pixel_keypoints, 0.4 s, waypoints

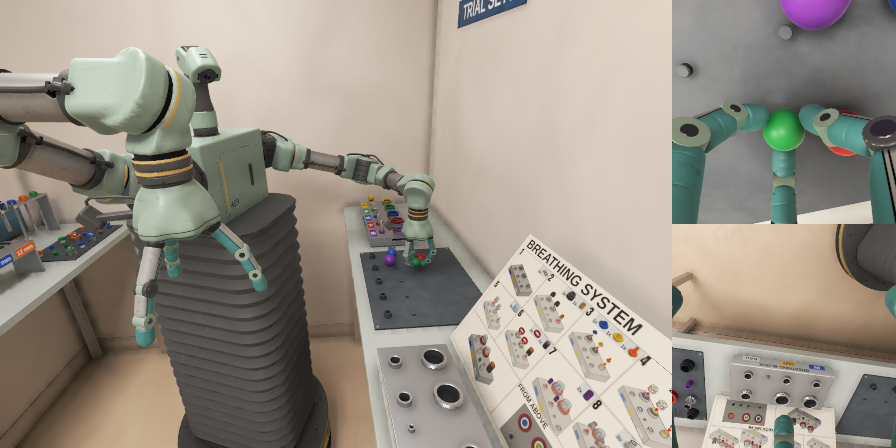R -182 88 450, 5 92 39, 31 -39 87, 142, tips 0 -82 147, 71 41 147, -71 41 147. L 253 118 1097, 5 92 39, -22 -37 90, 25, tips 0 21 146, 18 -10 146, -18 -10 146. Base. Camera 583, -5 -92 -39

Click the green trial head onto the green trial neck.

R338470500 L575462514572512507576517520t500490496i486508493m513507494 B500500500
